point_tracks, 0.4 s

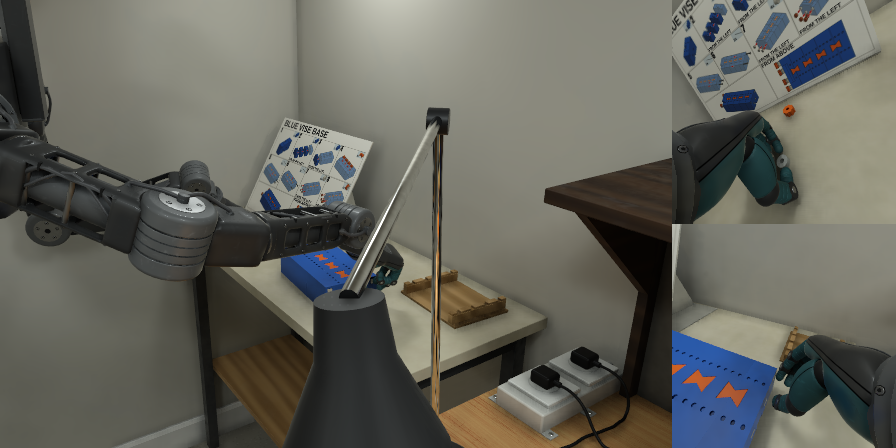R 72 121 1238, -18 75 63, 88 -16 44, 20, tips 14 29 125, 24 64 125, 6 64 125, -10 40 66. L -264 51 1605, 0 94 35, -60 28 -75, 14, tips 18 -26 106, 18 -67 107, 6 -43 74, -10 -40 66. Base. Camera 595, 0 -94 -34
0: (383.9, 239.1, 1.162)
1: (361.9, 284.8, 1.229)
2: (378.9, 280.7, 1.247)
3: (0.014, 0.029, 0.125)
4: (0.024, 0.064, 0.125)
5: (0.006, 0.064, 0.125)
6: (-0.010, 0.040, 0.066)
10: (232.0, 198.9, 1.563)
11: (229.9, 244.2, 1.592)
12: (239.1, 240.3, 1.618)
13: (0.018, -0.026, 0.106)
14: (0.018, -0.067, 0.107)
15: (0.006, -0.043, 0.074)
16: (-0.010, -0.040, 0.066)
base: (0.000, 0.000, 0.000)

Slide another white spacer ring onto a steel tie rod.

0: (383.8, 239.3, 1.162)
1: (361.8, 284.9, 1.229)
2: (378.7, 280.9, 1.247)
3: (0.015, 0.028, 0.125)
4: (0.024, 0.065, 0.125)
5: (0.006, 0.065, 0.125)
6: (-0.010, 0.040, 0.065)
10: (232.0, 199.8, 1.564)
11: (230.4, 244.7, 1.595)
12: (237.8, 241.7, 1.615)
13: (0.018, -0.031, 0.106)
14: (0.018, -0.063, 0.108)
